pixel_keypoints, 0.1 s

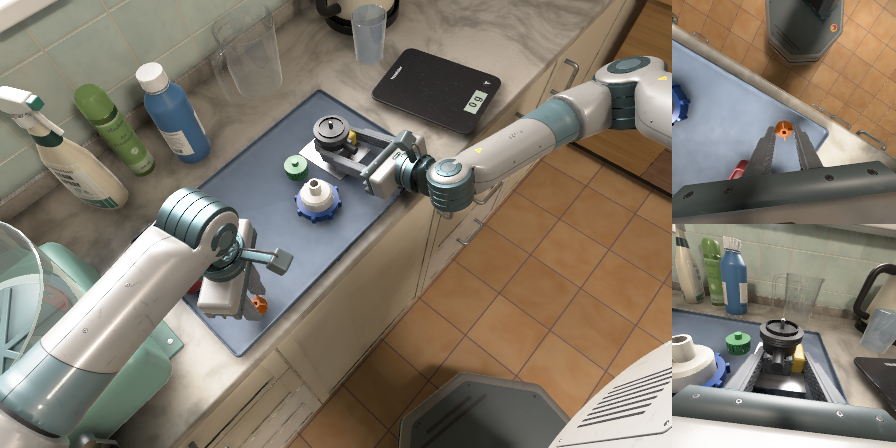R 7 -159 867, -69 -37 62, 65 -69 32, 66. L -133 128 712, 8 49 87, -8 87 -48, 33. Base. Camera 1650, -8 -49 -87

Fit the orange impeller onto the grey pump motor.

R548404499490398502514362498 L393555463414611479417593457
